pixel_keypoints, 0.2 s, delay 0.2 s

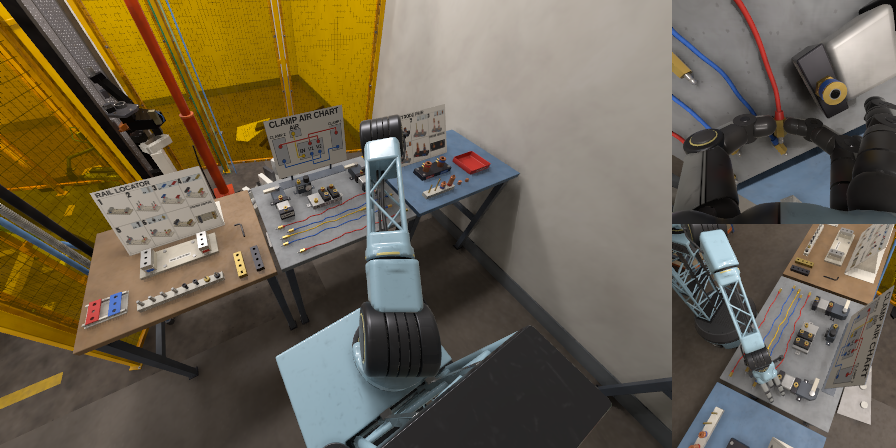R 234 -190 1320, 1 60 80, 17 -79 59, 8, tips 0 -22 158, 30 109 169, 0 9 160, -30 109 169. Camera 929, 0 -64 -77

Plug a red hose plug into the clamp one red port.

R551407454542435462543432454t500509496i500492505m500486492r500497503
